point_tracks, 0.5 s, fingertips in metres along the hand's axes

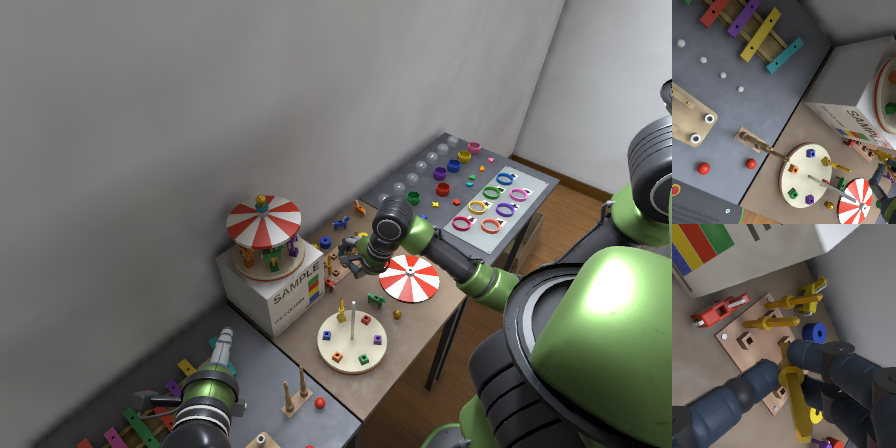R 28 84 1063, -47 11 88, -22 -98 1, 3, tips 0 -10 144, 12 10 146, -12 10 146. L -174 236 614, -20 20 96, 16 -96 24, 126, tips 0 75 145, 12 -74 147, -12 -74 147. Base. Camera 934, 0 -72 -70
0: (372.3, 254.2, 0.958)
1: (347.2, 260.9, 1.063)
2: (345.1, 251.8, 1.063)
3 thumb: (0.000, -0.010, 0.144)
4 index: (0.012, 0.010, 0.146)
5 middle: (-0.012, 0.010, 0.146)
10: (207.3, 403.1, 0.499)
11: (225.6, 334.5, 0.631)
12: (202.6, 440.5, 0.596)
13 thumb: (0.000, 0.075, 0.145)
14 index: (0.012, -0.074, 0.147)
15 middle: (-0.012, -0.074, 0.147)
base: (0.000, 0.000, 0.000)

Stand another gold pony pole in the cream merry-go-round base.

0: (339.2, 273.0, 0.874)
1: (330.8, 295.3, 0.975)
2: (333.6, 287.5, 0.984)
3 thumb: (0.000, -0.005, 0.142)
4 index: (0.012, 0.006, 0.144)
5 middle: (-0.012, 0.004, 0.143)
10: (207.2, 403.1, 0.499)
11: (225.4, 334.5, 0.631)
12: (202.4, 440.6, 0.597)
